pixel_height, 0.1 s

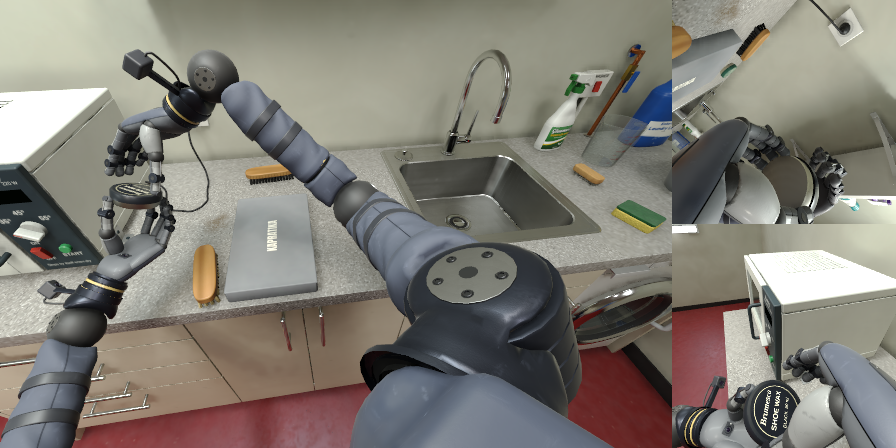R -344 288 412, -31 80 -50, -89 -6 46, 90, tips 15 -6 124, 21 100 126, 4 99 125, -12 99 122, -28 100 104. L -363 332 402, 17 -87 47, -34 -50 -80, 60, tips 19 -8 124, 21 -81 125, 3 -86 125, -14 -82 122, -28 -79 109. Camera 565, 0 69 72, 100 0 0

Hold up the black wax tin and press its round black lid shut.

R134176278500500501499t500501500i500500500m500500500r500500500l501499500 L133200234500500500485t500472496i499514498m500510499r501504500l500500500
